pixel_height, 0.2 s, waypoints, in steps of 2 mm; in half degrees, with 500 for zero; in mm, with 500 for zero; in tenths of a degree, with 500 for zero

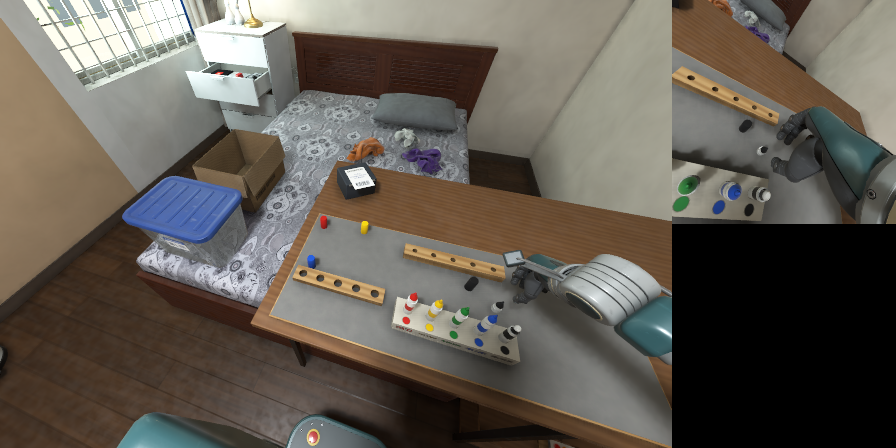R 394 508 254, -1 100 -1, 49 1 87, 28, tips 15 25 124, 24 68 125, 6 68 125, -10 40 65, -21 39 58. Base. Camera 1446, 0 75 66, 100 0 0

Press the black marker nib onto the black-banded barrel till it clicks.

R512294444501504499501t500500501i500500500m500500501r500501500l500500501 B500500500
